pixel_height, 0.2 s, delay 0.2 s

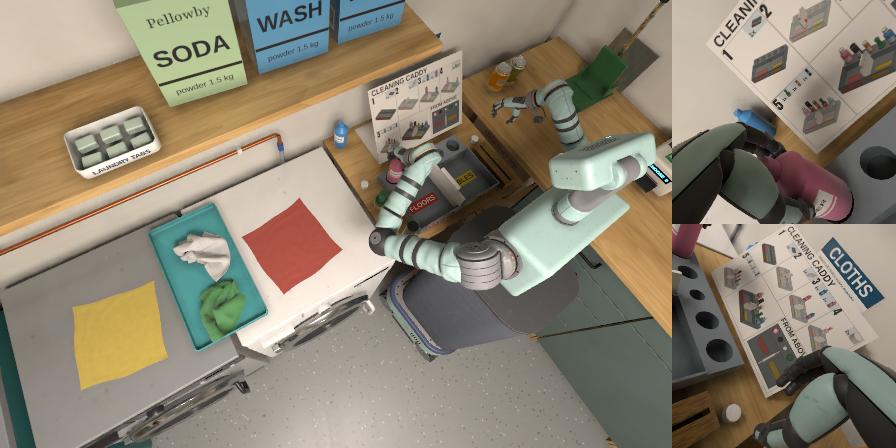R 659 1049 879, 0 100 0, -83 0 56, 42, tips 13 12 104, 18 66 105, 3 67 105. L 273 1099 699, 2 100 -1, 59 -2 -81, 45, tips 13 -11 105, 18 -69 105, 3 -68 105. Base. Camera 1234, 4 92 39, 100 -4 0

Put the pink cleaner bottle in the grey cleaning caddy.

R501117185500500500501t500500500i501500500m500500500 L397165125500500500485t501483498i499510499m500507499 B500500500
